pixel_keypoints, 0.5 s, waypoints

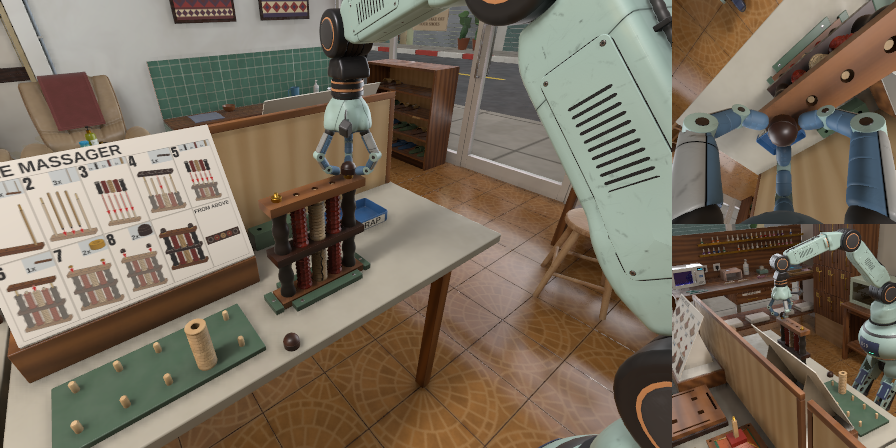R 24 -108 709, 2 85 52, -83 -27 48, 37, tips 0 -27 132, 23 13 133, -22 13 132. Base. Camera 1360, -2 -85 -53

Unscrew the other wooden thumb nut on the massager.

R510333500509430482512412518t500500500i500500500m501500500 B500500500
